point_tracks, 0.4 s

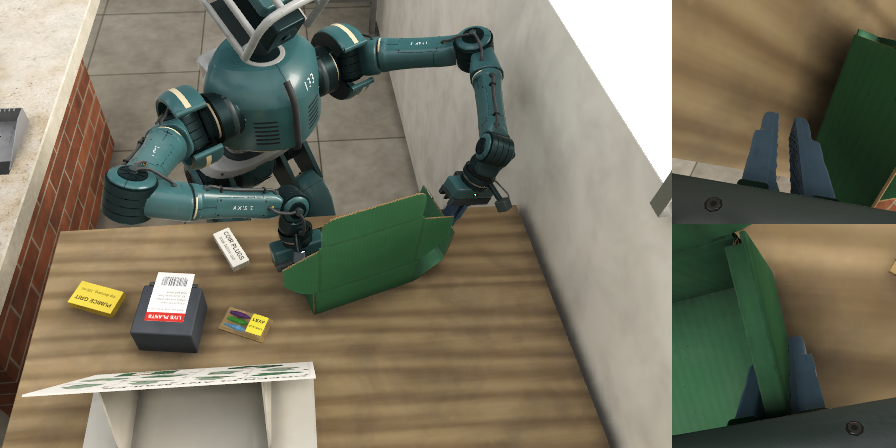R -66 134 1234, 11 84 54, -93 28 -24, 9. L 251 -6 1291, -34 69 64, -86 5 -51, 11. Base. Camera 1061, 2 -63 -77
0: (296.1, 239.7, 1.169)
1: (310.5, 283.4, 1.237)
2: (297.7, 287.5, 1.230)
10: (472.5, 181.2, 1.214)
11: (440.9, 220.5, 1.283)
12: (451.3, 219.9, 1.299)
base: (0.000, 0.000, 0.000)

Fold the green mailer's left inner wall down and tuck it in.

0: (296.0, 241.3, 1.175)
1: (310.0, 285.1, 1.242)
2: (298.2, 288.8, 1.235)
10: (451.3, 178.2, 1.167)
11: (423.7, 219.9, 1.244)
12: (442.4, 216.3, 1.263)
